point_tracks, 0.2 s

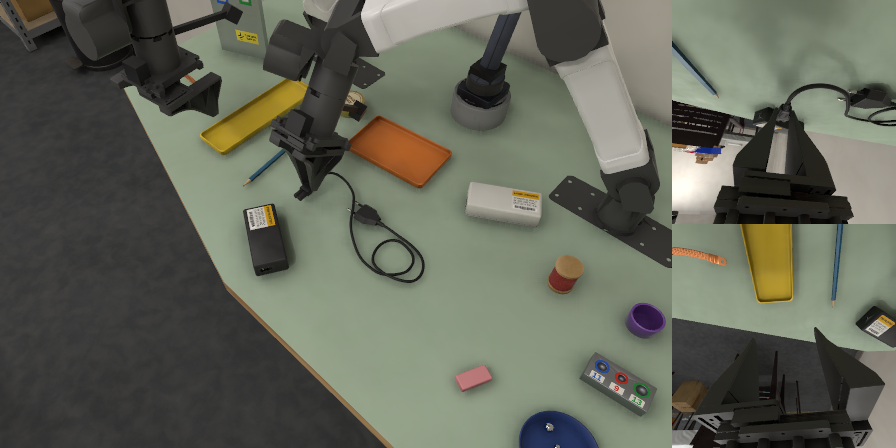R -220 -196 818, -1 64 77, 81 46 -37, 75. L -38 -67 815, -35 85 39, 75 51 -42, 17. Camera 643, -3 -61 -79
0: (178.4, 28.9, 0.725)
1: (174.7, 88.2, 0.835)
2: (217.3, 110.5, 0.800)
10: (337.4, 109.1, 0.768)
11: (319.4, 186.1, 0.807)
12: (301.9, 174.9, 0.823)

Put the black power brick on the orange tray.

0: (186.9, 36.3, 0.721)
1: (178.8, 100.4, 0.824)
2: (226.0, 118.6, 0.792)
10: (343.0, 105.6, 0.753)
11: (316.7, 180.2, 0.798)
12: (305.5, 170.7, 0.811)
